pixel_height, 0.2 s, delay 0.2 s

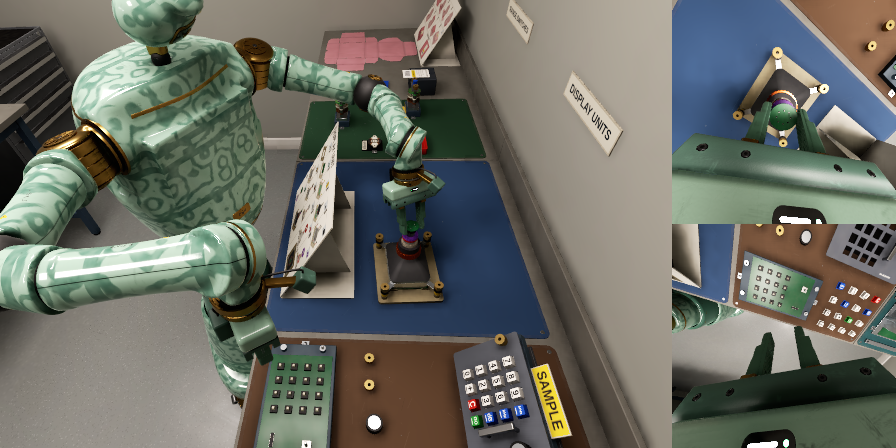R -142 536 275, 0 100 0, 47 0 -88, 30. L 145 665 636, 11 96 -25, -92 1 -38, 35. Base. Camera 848, -4 71 70, 100 5 0

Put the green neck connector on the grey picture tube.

R260345312500500500500 L411225182501501501510 B500500500
